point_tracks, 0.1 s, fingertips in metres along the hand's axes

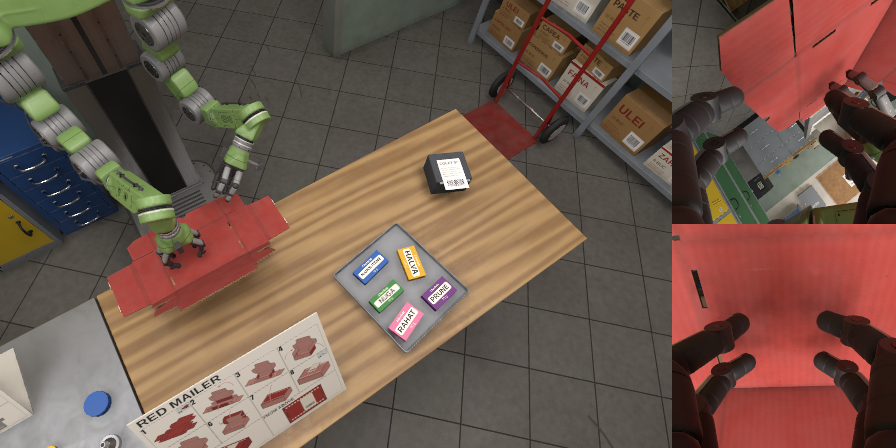R -436 89 1208, -2 49 87, 84 -46 28, 50, tips 18 -33 146, 18 33 147, -18 33 147, -18 -32 147. L -355 -99 1286, -45 87 19, 35 36 -86, 60, tips 18 38 147, 18 -38 147, -18 -38 147, -18 38 146. Base. Camera 2009, 4 -47 -88
0: (171.9, 234.2, 1.104)
1: (173.5, 259.4, 1.199)
2: (196.2, 248.0, 1.218)
3 thumb: (0.018, -0.033, 0.146)
4 index: (0.018, 0.033, 0.147)
5 middle: (-0.018, 0.033, 0.147)
6 ring: (-0.018, -0.032, 0.147)
10: (235.9, 155.9, 1.263)
11: (221.7, 194.9, 1.251)
12: (218.8, 187.2, 1.320)
13 thumb: (0.018, 0.038, 0.147)
14 index: (0.018, -0.038, 0.147)
15 middle: (-0.018, -0.038, 0.147)
16 ring: (-0.018, 0.038, 0.146)
base: (0.000, 0.000, 0.000)

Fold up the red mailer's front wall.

0: (174.1, 236.6, 1.103)
1: (175.4, 261.6, 1.198)
2: (198.3, 250.1, 1.217)
3 thumb: (0.018, -0.032, 0.147)
5 middle: (-0.018, 0.032, 0.147)
10: (233.9, 158.4, 1.268)
11: (219.6, 197.3, 1.256)
12: (216.9, 189.5, 1.325)
13 thumb: (0.018, 0.037, 0.147)
16 ring: (-0.018, 0.038, 0.147)
